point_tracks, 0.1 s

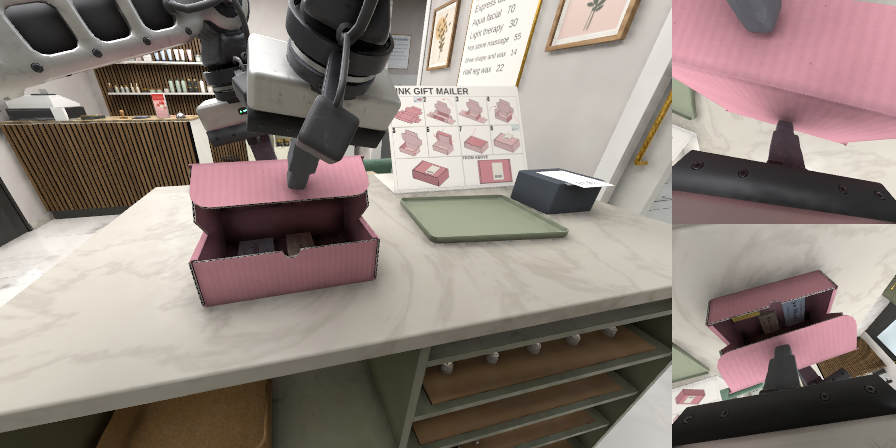R -42 -53 282, -32 48 82, -93 -1 -36, 0. L -94 -67 388, 17 78 60, -96 26 -6, 0. Base. Head -12 27. Camera 1122, 0 -89 -45
0: (329.0, 68.8, 0.184)
1: (305.5, 175.6, 0.286)
2: (287.6, 174.2, 0.279)
10: (242.5, 93.6, 0.316)
11: (266.8, 180.9, 0.388)
12: (279.7, 177.6, 0.389)
base: (0.000, 0.000, 0.000)
head: (-0.202, 0.468)

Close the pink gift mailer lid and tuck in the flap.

0: (332.6, 100.9, 0.188)
1: (307.0, 192.0, 0.291)
2: (289.5, 191.1, 0.284)
10: (242.2, 98.0, 0.312)
11: (266.6, 185.7, 0.383)
12: (279.7, 182.3, 0.384)
